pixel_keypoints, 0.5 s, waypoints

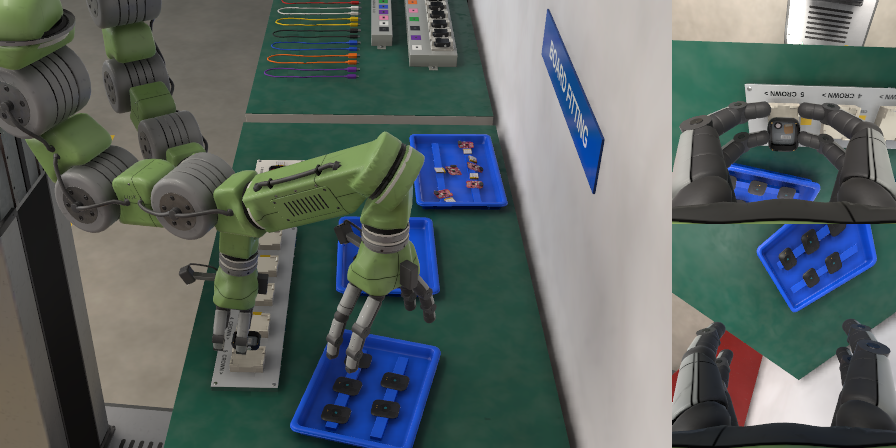R 63 146 1282, 0 83 55, 74 -38 56, 126, tips 18 -74 147, 18 74 147, -18 74 147, -18 -74 147. L -170 189 1562, -11 83 55, 3 -55 84, 26, tips 18 21 131, 18 -21 130, -18 -24 131, -18 24 131. Base. Camera 1883, 0 -83 -55

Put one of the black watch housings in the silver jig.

R547551500m500500500r500500500 L400602510399674508396699511t500500500i500499500m500521488r500479488 B500500500
